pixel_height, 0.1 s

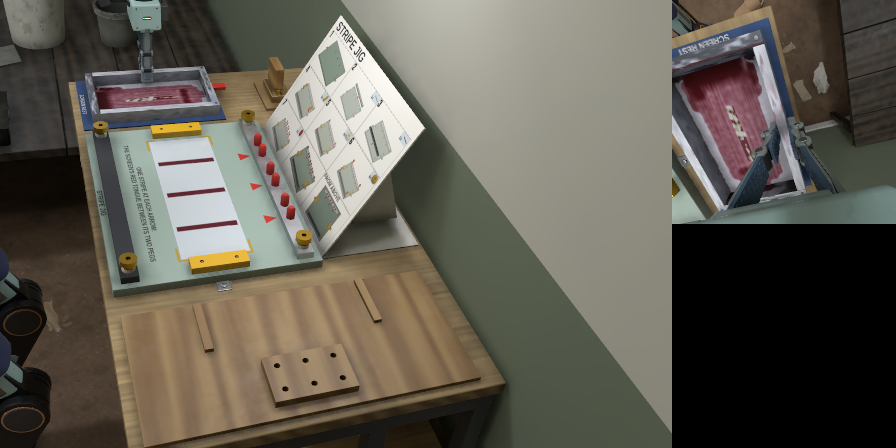R -328 913 1604, 0 100 0, -33 0 95, 15. Base. Camera 943, 7 63 77, 99 -12 0

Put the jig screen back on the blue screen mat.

R145070030500500500513 B500500500
